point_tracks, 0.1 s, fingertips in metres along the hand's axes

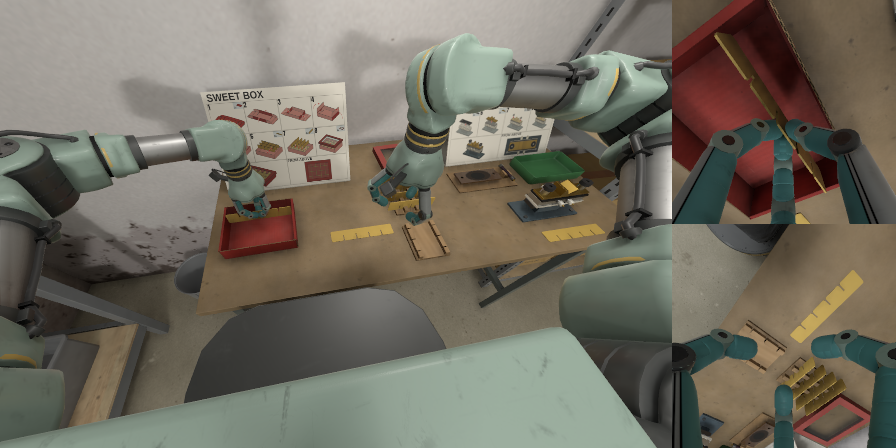R 136 -38 471, 0 59 81, -34 -76 56, 53, tips 0 -34 135, 30 17 136, -30 17 136. L -227 -35 656, 1 57 82, -19 -80 56, 2, tips 0 10 147, 8 -5 147, -7 -5 147. Base. Head -10 53. Camera 1396, 0 -59 -80
0: (416.4, 157.5, 0.374)
1: (408.9, 217.6, 0.450)
2: (391.5, 192.8, 0.491)
3 thumb: (0.000, -0.034, 0.135)
4 index: (0.030, 0.017, 0.136)
5 middle: (-0.030, 0.017, 0.136)
10: (243.4, 181.2, 0.557)
11: (257.4, 208.0, 0.662)
12: (257.3, 213.9, 0.649)
13 thumb: (0.000, 0.010, 0.147)
14 index: (0.008, -0.005, 0.147)
15 middle: (-0.007, -0.005, 0.147)
base: (0.000, 0.000, 0.000)
head: (-0.172, 0.929)

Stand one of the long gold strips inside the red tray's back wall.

0: (416.6, 157.5, 0.374)
1: (409.1, 217.7, 0.450)
2: (391.6, 192.8, 0.491)
5 middle: (-0.030, 0.017, 0.135)
10: (244.7, 184.2, 0.565)
11: (258.4, 210.5, 0.669)
12: (258.3, 215.8, 0.657)
13 thumb: (0.000, 0.007, 0.146)
14 index: (0.006, -0.003, 0.146)
15 middle: (-0.005, -0.003, 0.146)
